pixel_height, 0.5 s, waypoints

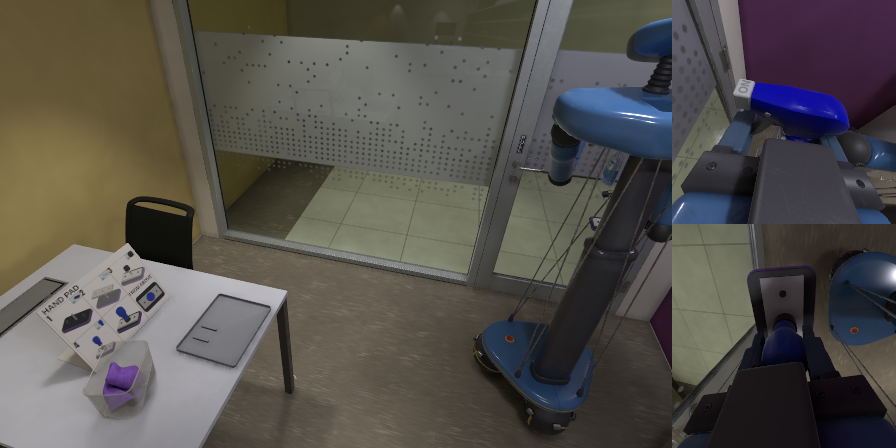R 1377 1076 1661, 5 97 24, -11 25 -96, 46. L 1387 731 1783, 88 40 -26, -28 0 -96, 65. Base. Camera 1281, 0 56 83, 100 0 0

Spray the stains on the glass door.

R612215206500500500490 L621157463500500501497 B500500500
